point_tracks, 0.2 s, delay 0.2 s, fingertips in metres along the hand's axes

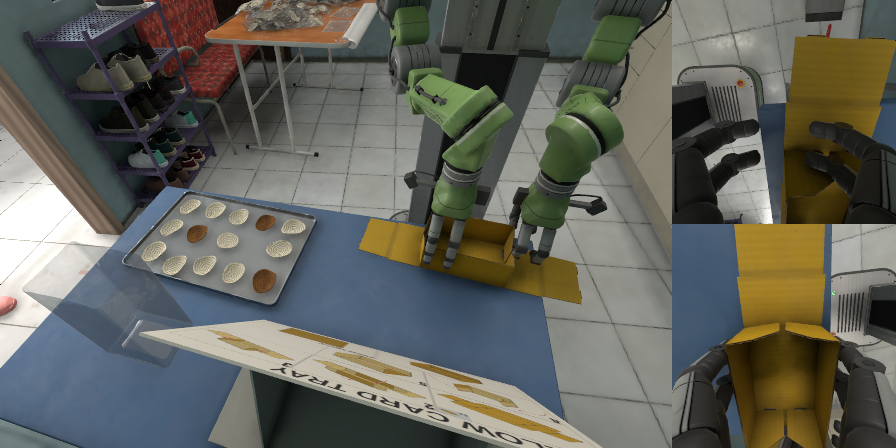R 212 24 661, 4 68 73, 34 -70 63, 104, tips 19 -61 149, 18 59 150, -18 59 150, -18 -60 150. L 377 39 675, 5 68 73, -33 71 -63, 48, tips 18 32 130, 18 -32 131, -18 -33 131, -18 31 131. Base. Camera 555, -5 -68 -73
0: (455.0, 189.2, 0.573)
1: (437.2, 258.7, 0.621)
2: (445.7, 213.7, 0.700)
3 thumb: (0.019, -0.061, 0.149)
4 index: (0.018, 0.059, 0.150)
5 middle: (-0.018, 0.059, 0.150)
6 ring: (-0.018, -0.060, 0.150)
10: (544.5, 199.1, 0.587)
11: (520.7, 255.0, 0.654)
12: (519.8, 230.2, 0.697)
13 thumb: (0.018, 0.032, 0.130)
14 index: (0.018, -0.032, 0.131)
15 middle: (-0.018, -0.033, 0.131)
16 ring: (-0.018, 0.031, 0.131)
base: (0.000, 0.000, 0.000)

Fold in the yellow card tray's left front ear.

0: (456.1, 189.1, 0.573)
1: (439.2, 255.6, 0.626)
2: (446.1, 216.0, 0.695)
3 thumb: (0.018, -0.059, 0.151)
4 index: (0.018, 0.052, 0.152)
5 middle: (-0.018, 0.051, 0.152)
6 ring: (-0.018, -0.051, 0.152)
10: (591.8, 211.4, 0.554)
11: (561.3, 269.0, 0.621)
12: (558.0, 242.1, 0.663)
16 ring: (-0.018, 0.033, 0.130)
